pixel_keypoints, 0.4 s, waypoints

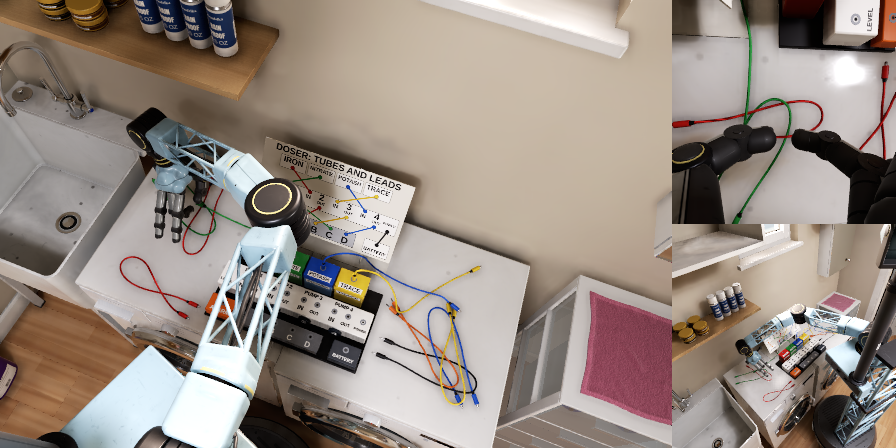R -401 -51 1458, 19 65 73, -40 74 -55, 15, tips 0 -20 158, 30 125 157, 0 18 160, -30 125 157. Base. Camera 1401, 5 -48 -88

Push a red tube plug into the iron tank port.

R360411532372452529365459535t500500500m500500500r500500500 B500500500
